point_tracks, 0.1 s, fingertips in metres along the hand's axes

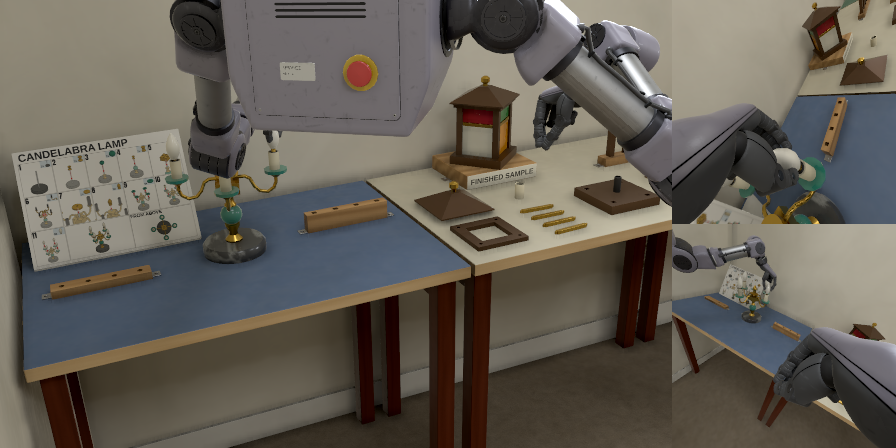R 391 -154 1445, -26 93 27, -50 -37 78, 0, tips 15 41 124, 21 52 125, 5 49 125, -12 41 60, -27 39 55. L -153 -217 1859, 4 92 40, -30 39 -87, 25, tips 15 -26 124, 22 -66 125, 5 -67 125, -12 -41 57, -27 -39 52. Base. Camera 831, -5 -92 -40
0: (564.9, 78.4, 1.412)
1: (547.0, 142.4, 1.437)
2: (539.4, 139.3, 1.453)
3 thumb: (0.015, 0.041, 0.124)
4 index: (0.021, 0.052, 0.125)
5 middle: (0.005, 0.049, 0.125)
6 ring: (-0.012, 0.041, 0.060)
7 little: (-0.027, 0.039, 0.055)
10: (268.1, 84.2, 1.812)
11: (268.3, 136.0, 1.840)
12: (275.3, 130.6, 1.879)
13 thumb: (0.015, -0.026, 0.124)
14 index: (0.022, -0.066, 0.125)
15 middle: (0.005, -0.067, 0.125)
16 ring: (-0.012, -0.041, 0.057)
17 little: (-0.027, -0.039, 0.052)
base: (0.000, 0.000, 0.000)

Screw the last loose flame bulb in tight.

0: (564.8, 78.4, 1.413)
1: (547.0, 142.4, 1.437)
2: (539.4, 139.4, 1.453)
3 thumb: (0.016, 0.045, 0.123)
4 index: (0.021, 0.049, 0.124)
5 middle: (0.005, 0.049, 0.124)
6 ring: (-0.011, 0.041, 0.060)
10: (266.9, 84.3, 1.812)
11: (266.3, 134.8, 1.850)
12: (276.1, 131.8, 1.869)
13 thumb: (0.016, -0.040, 0.120)
14 index: (0.022, -0.060, 0.124)
15 middle: (0.005, -0.060, 0.123)
16 ring: (-0.011, -0.041, 0.057)
